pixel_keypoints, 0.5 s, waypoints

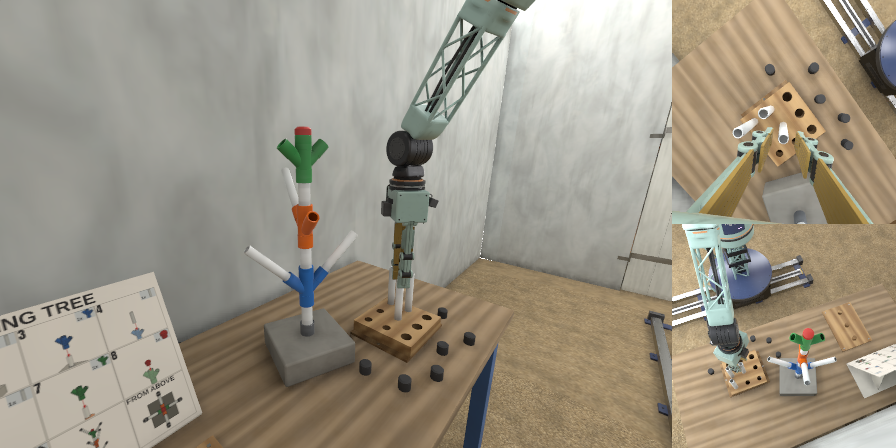R 179 141 847, -1 97 26, 6 26 -96, 44. Camera 534, 1 -96 -27

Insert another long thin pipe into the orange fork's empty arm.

R565525507561580508566595509
